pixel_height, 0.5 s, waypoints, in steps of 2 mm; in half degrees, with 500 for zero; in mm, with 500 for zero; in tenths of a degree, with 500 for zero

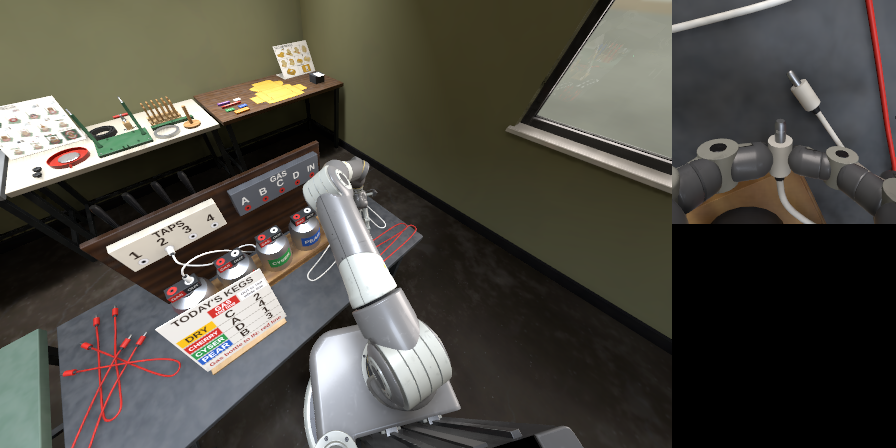R 93 838 719, 3 99 -12, 26 -12 -96, 10, tips 0 -20 158, 30 94 176, 0 13 160, -30 94 176. Base. Camera 1668, 0 77 64, 100 0 0

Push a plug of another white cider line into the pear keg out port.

R353210459489522531490t500509496i500500500m500485491r500500500
